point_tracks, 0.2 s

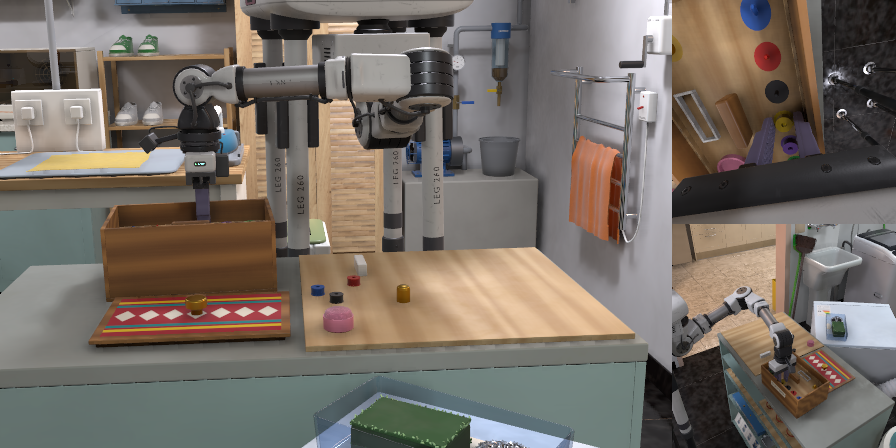R -219 -3 1367, 1 97 23, -14 -23 96, 25. Base. Camera 390, -2 -97 -23
0: (199.3, 149.3, 1.339)
1: (202.6, 224.4, 1.345)
2: (203.1, 218.3, 1.388)
base: (0.000, 0.000, 0.000)

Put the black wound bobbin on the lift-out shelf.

0: (199.1, 139.5, 1.335)
1: (202.3, 215.5, 1.336)
2: (202.9, 208.6, 1.388)
